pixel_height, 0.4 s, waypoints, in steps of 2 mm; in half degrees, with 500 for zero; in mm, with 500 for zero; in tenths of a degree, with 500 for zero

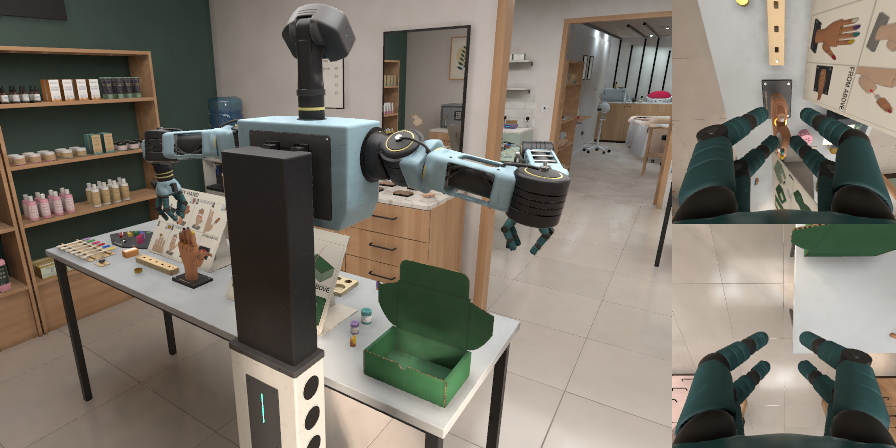R 460 400 1069, 0 100 0, -81 0 59, 31, tips 19 -24 131, 19 24 131, -19 24 131, -19 -24 131. L -591 468 1609, 10 99 5, 59 -10 80, 32, tips 19 24 131, 19 -24 131, -19 -13 133, -19 14 133. Base. Camera 1515, 0 30 95, 100 1 0

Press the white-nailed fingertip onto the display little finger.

R525244558500500500501t500500500i500500499m500500499r500500499 L174216519500500501499t500500499i500500500m500512496r500488496 B500500500
